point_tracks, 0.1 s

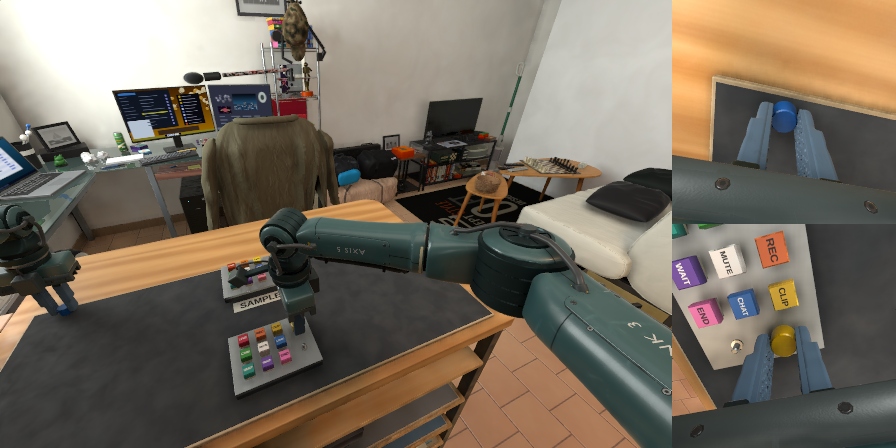R -75 189 528, 1 84 54, -40 -49 77, 21. L -587 177 590, -1 85 53, 92 -20 33, 21. Base. Camera 492, 0 -85 -53
0: (290.1, 274.8, 0.464)
1: (299.0, 329.4, 0.513)
2: (292.9, 313.2, 0.544)
10: (29.3, 262.0, 0.526)
11: (73.5, 302.5, 0.596)
12: (49.7, 308.2, 0.583)
base: (0.000, 0.000, 0.000)

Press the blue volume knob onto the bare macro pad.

0: (290.6, 278.9, 0.469)
1: (297.8, 328.3, 0.526)
2: (294.8, 320.3, 0.541)
10: (28.5, 261.0, 0.525)
11: (67.0, 303.1, 0.592)
12: (55.3, 305.9, 0.585)
